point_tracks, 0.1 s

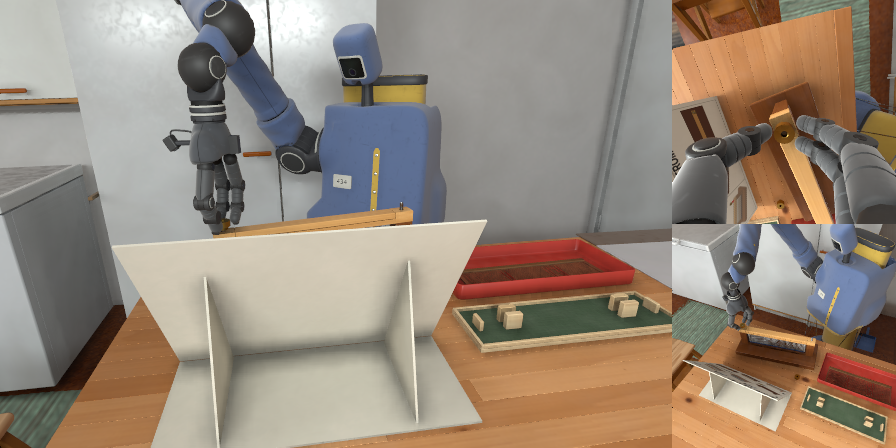R -215 -11 774, 3 94 34, 14 -34 93, 31, tips 0 -27 176, 15 26 178, -15 26 178. Base. Camera 1283, -2 -94 -33
0: (212.5, 153.2, 0.733)
1: (215.2, 221.5, 0.751)
2: (225.8, 212.6, 0.798)
3: (0.000, -0.027, 0.176)
4: (0.015, 0.026, 0.178)
5: (-0.015, 0.026, 0.178)
base: (0.000, 0.000, 0.000)

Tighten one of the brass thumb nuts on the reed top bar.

0: (213.6, 152.4, 0.732)
1: (222.2, 220.6, 0.751)
2: (220.7, 212.2, 0.797)
